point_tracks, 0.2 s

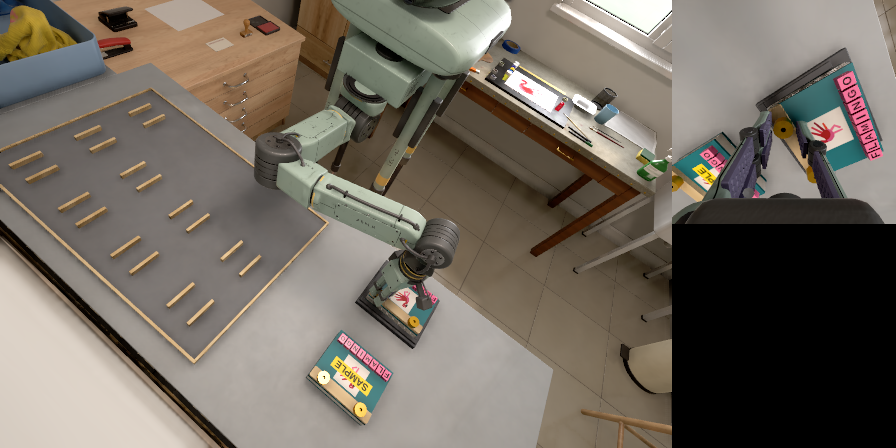R 118 165 792, -26 53 81, 90 -17 41, 31. Base. Camera 1554, 26 -54 -80
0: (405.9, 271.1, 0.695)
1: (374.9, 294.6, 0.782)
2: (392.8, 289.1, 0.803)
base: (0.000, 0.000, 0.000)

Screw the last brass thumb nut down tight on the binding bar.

0: (405.5, 271.2, 0.696)
1: (377.8, 297.9, 0.779)
2: (390.0, 285.8, 0.805)
